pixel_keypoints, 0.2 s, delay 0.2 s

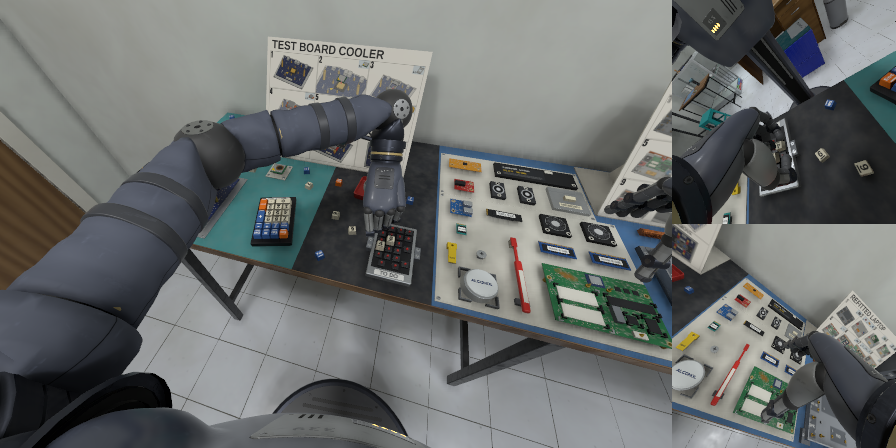R 420 20 367, 0 62 79, 32 -74 58, 96, tips 15 -12 123, 21 106 124, 4 106 125, -13 107 122, -28 104 102. L 73 1 548, 0 62 78, 11 -78 62, 13, tips 17 -27 107, 18 -66 108, 6 -43 74, -10 -40 66, -21 -39 59. Base. Camera 1338, 0 -62 -78

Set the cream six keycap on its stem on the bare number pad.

R876422503 L524435557519488543521501551t500500499i500502499m500500499r500499499l501500499 B500500500
